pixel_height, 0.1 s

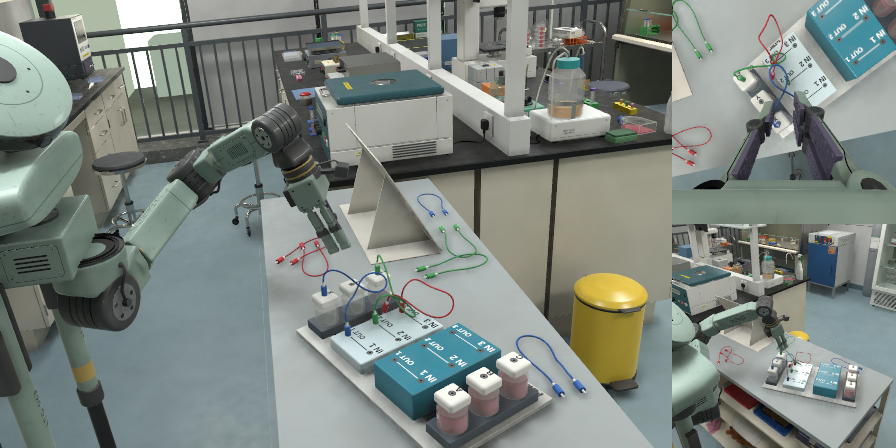R -39 514 1083, 37 93 2, -11 7 -99, 24. Base. Camera 750, -3 41 91, 100 8 0

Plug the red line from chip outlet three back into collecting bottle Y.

R347231230497535503500 B500500500
